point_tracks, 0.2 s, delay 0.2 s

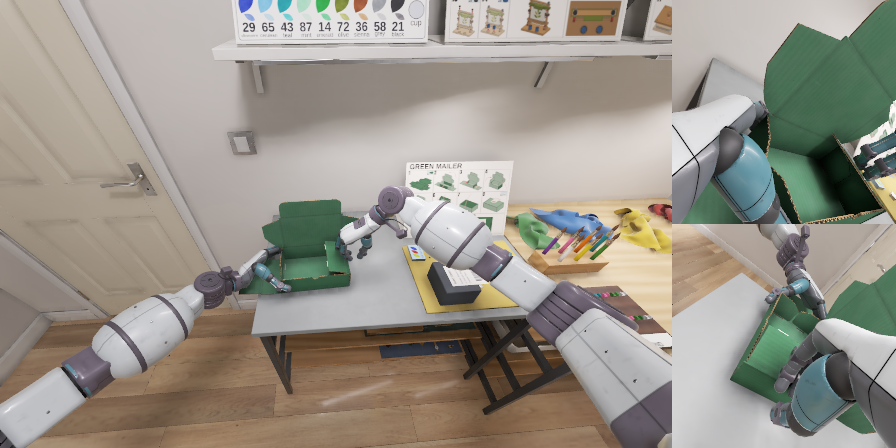R 60 107 834, 1 70 71, -100 4 -3, 15, tips 21 36 154, 30 70 152, 6 72 152. L -157 151 842, 94 22 26, 6 64 -77, 119, tips 20 24 145, 29 -144 143, 5 -140 149. Base. Camera 1523, 0 -74 -67
0: (354.1, 230.4, 0.749)
1: (357.5, 254.0, 0.835)
2: (347.3, 254.5, 0.834)
3: (0.021, 0.036, 0.154)
4: (0.030, 0.070, 0.152)
5: (0.006, 0.072, 0.152)
10: (253.8, 260.5, 0.811)
11: (287.6, 283.5, 0.789)
12: (291.0, 252.1, 0.895)
13: (0.020, 0.024, 0.145)
14: (0.029, -0.144, 0.143)
15: (0.005, -0.140, 0.149)
base: (0.000, 0.000, 0.000)

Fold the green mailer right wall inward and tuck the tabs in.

0: (352.1, 232.2, 0.754)
1: (358.9, 255.6, 0.840)
2: (343.0, 256.4, 0.838)
3: (0.021, 0.037, 0.153)
4: (0.029, 0.094, 0.157)
5: (0.005, 0.092, 0.159)
10: (255.6, 260.7, 0.812)
11: (289.4, 283.8, 0.790)
12: (292.6, 252.2, 0.896)
13: (0.021, 0.014, 0.149)
14: (0.030, -0.140, 0.145)
15: (0.007, -0.135, 0.151)
